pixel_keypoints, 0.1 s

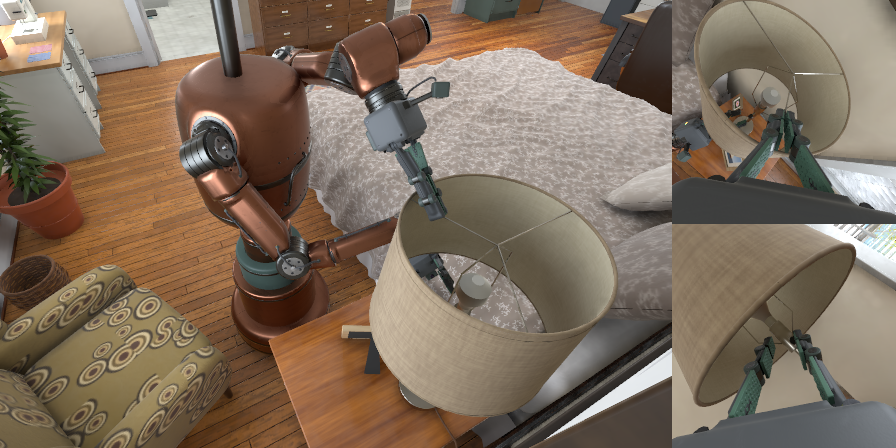R 238 153 799, 3 35 -94, -81 56 18, 35. L 166 -28 581, 45 89 12, -53 37 -76, 3. Camera 1079, 1 -68 -73

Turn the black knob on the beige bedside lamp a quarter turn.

R585559495608593498592612503 L567375499595475503598470497
